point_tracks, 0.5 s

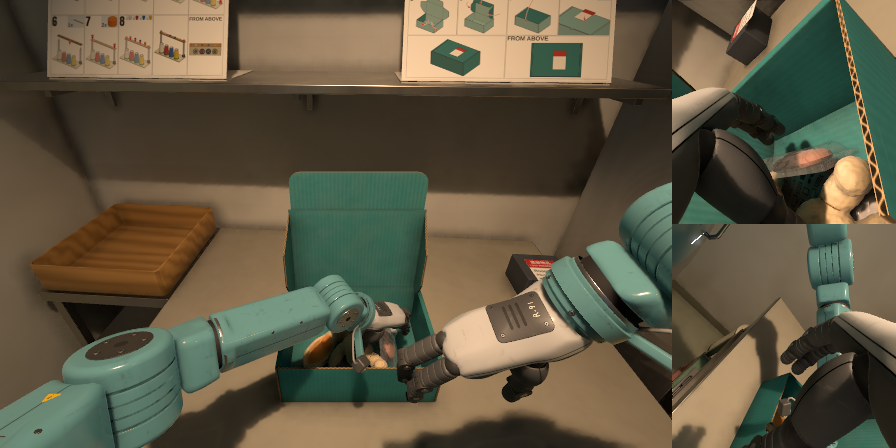R 128 167 320, 0 75 67, -100 -2 3, 83, tips 15 -2 125, 21 96 125, 4 96 125. L 97 243 661, -1 73 69, -88 31 -35, 96, tips 15 17 121, 21 -103 125, 4 -104 125. Base. Head 0 32. Camera 615, 0 -85 -52
0: (504.0, 325.2, 0.240)
1: (513.5, 390.1, 0.318)
2: (410.1, 386.3, 0.321)
3: (0.015, -0.002, 0.125)
4: (0.021, 0.096, 0.125)
5: (0.004, 0.096, 0.125)
10: (388.7, 308.1, 0.579)
11: (357.4, 351.9, 0.641)
12: (403.6, 327.3, 0.681)
13: (0.015, 0.017, 0.121)
14: (0.021, -0.103, 0.125)
15: (0.004, -0.104, 0.125)
base: (0.000, 0.000, 0.000)
head: (0.000, 0.551)

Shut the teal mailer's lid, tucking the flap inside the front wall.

3: (0.015, -0.003, 0.124)
4: (0.021, 0.097, 0.125)
5: (0.004, 0.097, 0.125)
10: (390.1, 292.6, 0.549)
11: (357.1, 340.2, 0.611)
12: (405.4, 315.1, 0.651)
13: (0.015, 0.011, 0.123)
14: (0.021, -0.104, 0.125)
head: (-0.003, 0.550)
